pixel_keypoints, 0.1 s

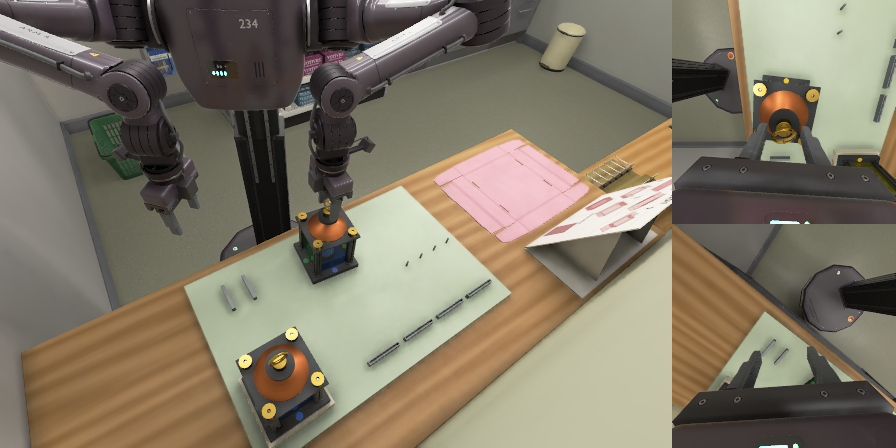R -319 -16 734, -5 62 78, 23 -75 62, 65. L -17 -40 796, -6 62 78, 46 71 -53, 47. Base. Camera 818, 6 -62 -78

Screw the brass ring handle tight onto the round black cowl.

R331425500 L494414499503484507480462492 B500500500
